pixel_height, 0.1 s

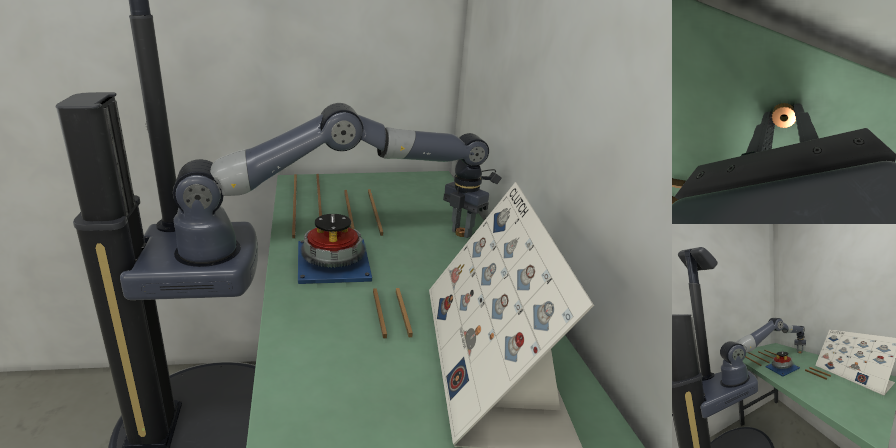R 335 639 1264, -1 100 0, 62 0 -79, 30. Base. Camera 653, 0 44 90, 100 0 0

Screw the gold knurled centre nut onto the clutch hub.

R461227019500500500485 B500500500
